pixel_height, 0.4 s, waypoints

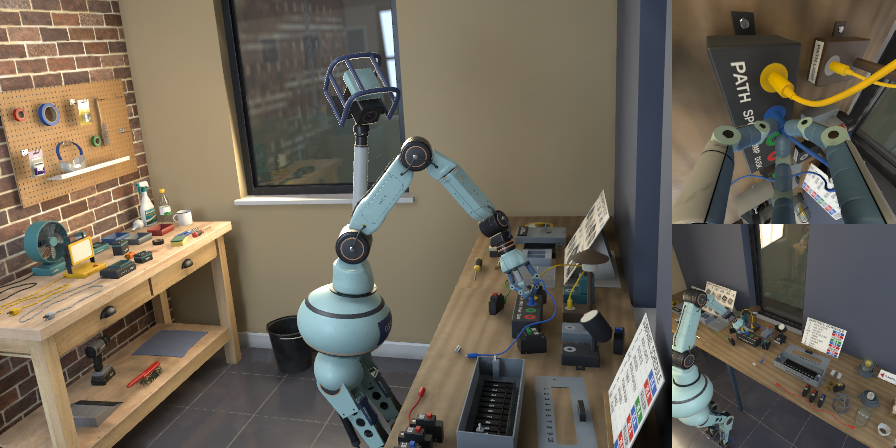R 551 809 1931, 34 86 -39, 54 -52 -66, 8, tips 0 -16 147, 10 3 144, -8 3 144. Base. Camera 908, -3 26 97, 100 10 0

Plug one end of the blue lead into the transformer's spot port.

R529292100500500500511t500500500i505507503m492507504
